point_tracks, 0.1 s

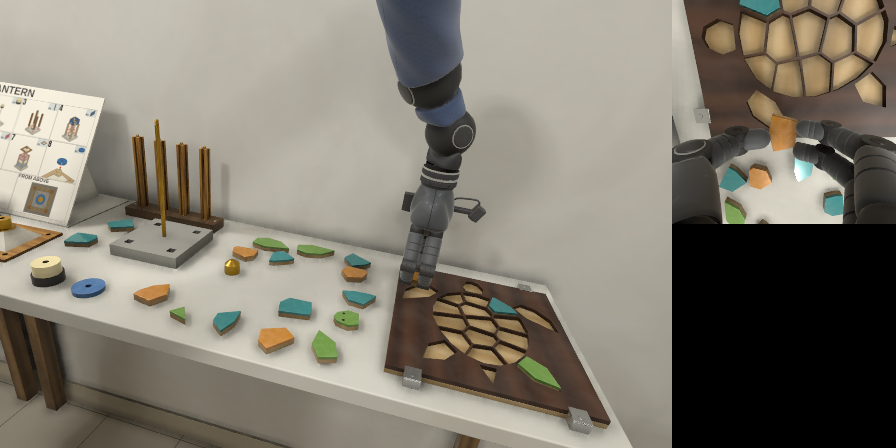R 146 96 707, -12 91 39, -29 34 -89, 27, tips 0 -27 158, 15 23 160, -15 22 160. Base. Camera 409, 11 -91 -39
0: (429.0, 215.0, 0.660)
1: (415.9, 269.2, 0.728)
2: (413.3, 281.2, 0.686)
3: (0.000, -0.027, 0.158)
4: (0.015, 0.023, 0.160)
5: (-0.015, 0.022, 0.160)
base: (0.000, 0.000, 0.000)

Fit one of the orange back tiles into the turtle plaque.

0: (463.8, 217.6, 0.669)
1: (448.4, 272.7, 0.731)
2: (447.4, 280.8, 0.702)
3: (0.000, -0.024, 0.157)
4: (0.015, 0.020, 0.159)
5: (-0.015, 0.019, 0.159)
